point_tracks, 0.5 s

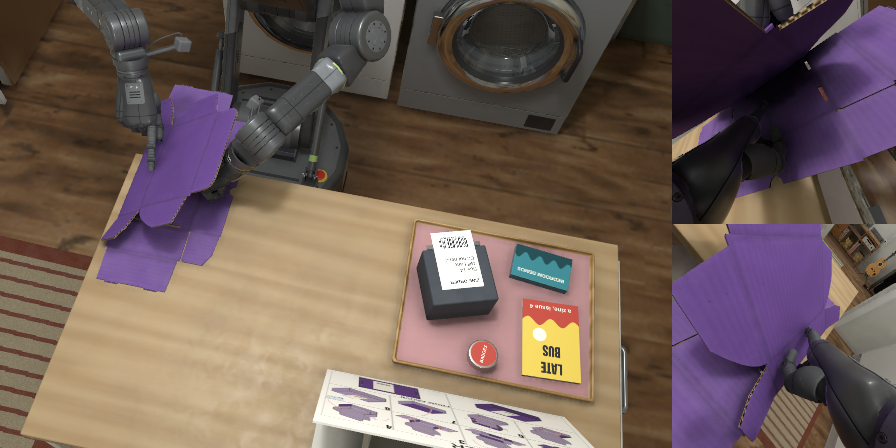R -377 -198 1395, -6 33 94, 9 94 -32, 0, tips 31 83 88, 16 151 84, 6 41 64, -9 38 58, -21 37 54. L -233 -70 1379, 3 49 87, 100 -2 -2, 2, tips 30 -79 84, 29 -150 87, 6 -41 63, -10 -38 58, -22 -37 55. Base. Camera 1988, 5 -48 -87
0: (140.9, 98.4, 1.282)
1: (153.1, 123.1, 1.398)
2: (153.1, 131.7, 1.392)
3: (0.031, 0.083, 0.088)
4: (0.016, 0.151, 0.084)
5: (0.006, 0.041, 0.064)
6: (-0.009, 0.038, 0.058)
7: (-0.021, 0.037, 0.054)
10: (210.4, 155.3, 1.275)
11: (226.9, 188.8, 1.379)
12: (216.3, 189.1, 1.380)
13: (0.030, -0.079, 0.084)
14: (0.029, -0.150, 0.087)
15: (0.006, -0.041, 0.063)
16: (-0.010, -0.038, 0.058)
17: (-0.022, -0.037, 0.055)
base: (0.000, 0.000, 0.000)

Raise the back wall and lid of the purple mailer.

0: (145.2, 107.6, 1.296)
1: (156.2, 127.5, 1.414)
2: (156.6, 136.3, 1.409)
3: (0.031, 0.083, 0.087)
4: (0.026, 0.143, 0.096)
7: (-0.021, 0.037, 0.055)
10: (209.6, 158.2, 1.291)
11: (229.7, 190.7, 1.395)
12: (220.2, 191.1, 1.397)
13: (0.030, -0.077, 0.087)
14: (0.037, -0.140, 0.099)
15: (0.005, -0.040, 0.064)
16: (-0.009, -0.038, 0.058)
17: (-0.022, -0.038, 0.055)
